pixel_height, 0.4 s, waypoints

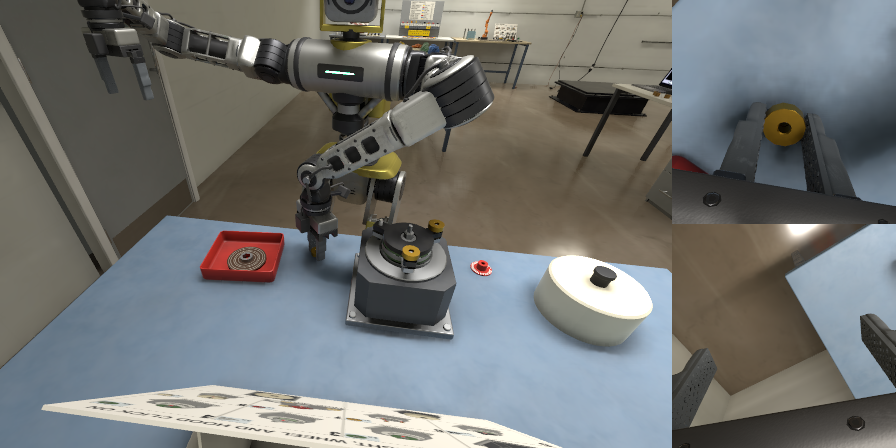R -466 167 750, 0 100 0, 90 0 -44, 110. L -35 482 574, 0 100 1, 51 1 -86, 28. Base. Camera 498, 1 57 82, 100 -2 0

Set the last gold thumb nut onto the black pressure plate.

R128090332 L323203156500448500492 B500500500
